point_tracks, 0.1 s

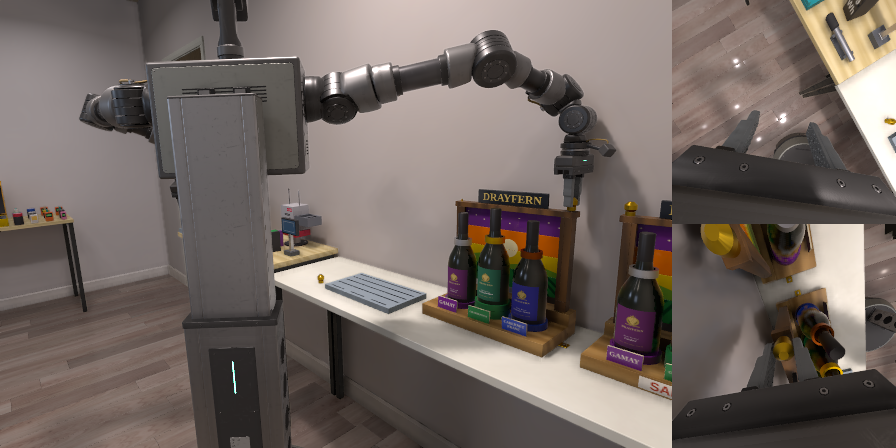R 617 -59 1071, 4 98 19, -81 14 -56, 25. L -542 -47 1561, 6 86 51, 100 -2 -9, 66. Base. Camera 542, -4 -98 -19
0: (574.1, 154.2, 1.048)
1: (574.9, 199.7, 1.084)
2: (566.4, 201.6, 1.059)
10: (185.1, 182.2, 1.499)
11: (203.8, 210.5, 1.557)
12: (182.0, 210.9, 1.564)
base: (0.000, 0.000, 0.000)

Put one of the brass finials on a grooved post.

0: (574.2, 154.3, 1.048)
1: (576.5, 200.2, 1.076)
2: (564.9, 201.2, 1.066)
10: (185.0, 182.2, 1.499)
11: (203.8, 210.5, 1.557)
12: (182.0, 210.9, 1.564)
base: (0.000, 0.000, -0.001)
